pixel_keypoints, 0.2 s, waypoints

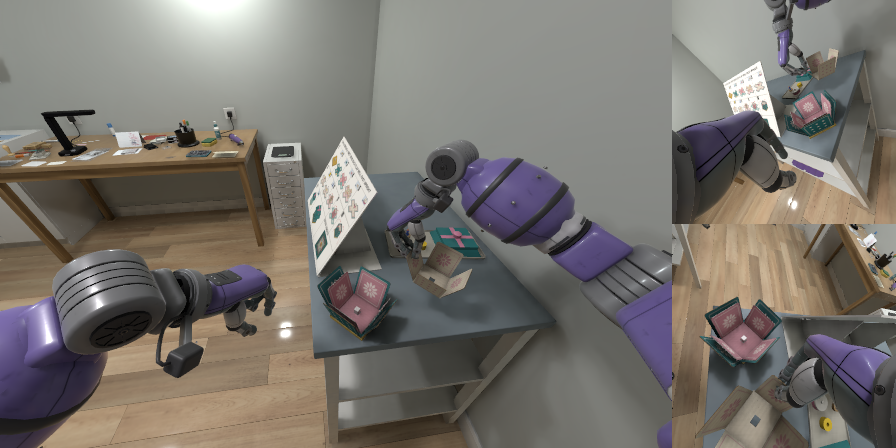R 173 67 556, 32 85 42, -79 0 61, 0, tips 15 40 124, 21 53 125, 4 53 124, -13 50 122. L -129 160 411, 5 75 66, -52 58 -63, 11, tips 15 -28 124, 15 -65 126, 7 -43 74, -10 -40 66. Base. Camera 542, 0 -80 -60

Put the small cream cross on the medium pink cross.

R546467439562541444554540446t501510496i500493497m500500500r500498499 L401574500417649504429630496t500501500i500500499m500500500r499500500
